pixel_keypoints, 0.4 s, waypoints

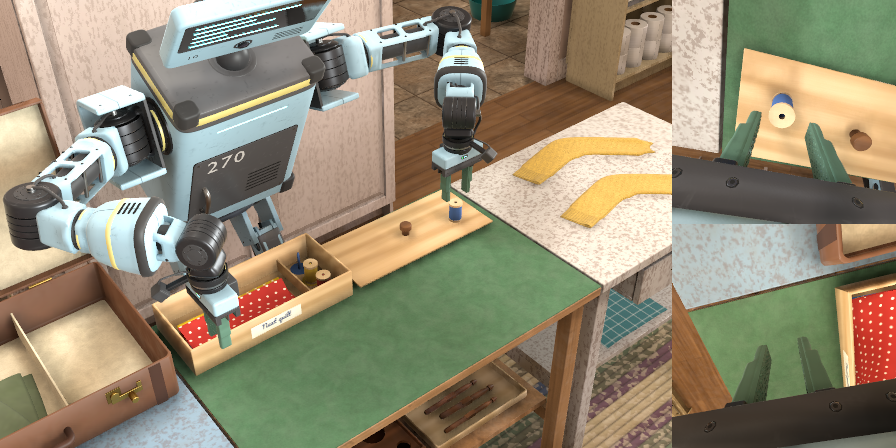R -207 196 1536, 6 80 59, -57 -46 68, 30. L 277 -76 2007, 5 79 61, -82 38 -42, 49. Base. Camera 2047, -5 -80 -60

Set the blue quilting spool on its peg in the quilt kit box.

R374586500 L620402511608473512628459510
